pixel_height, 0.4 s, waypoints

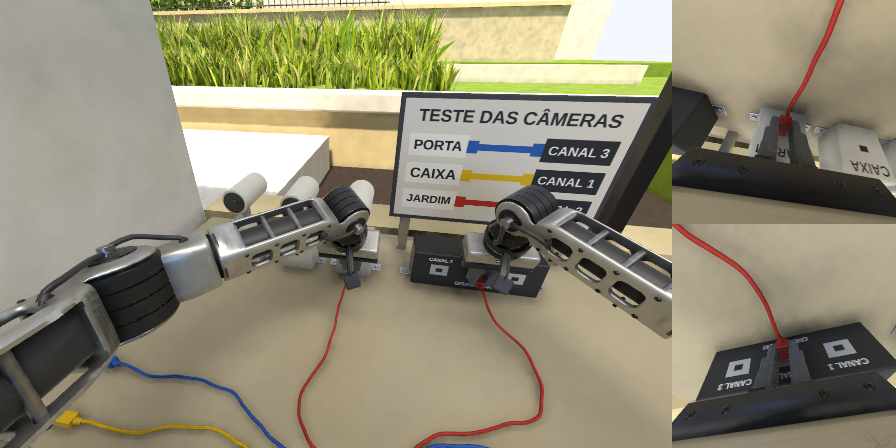R 289 389 452, 7 93 37, -98 0 19, 15. L 34 389 499, 10 87 49, -98 0 19, 15. Base. Camera 443, 0 50 87, 100 0 0

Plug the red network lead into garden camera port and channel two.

R477274053501500500485 L351260054501500500485 B500500500
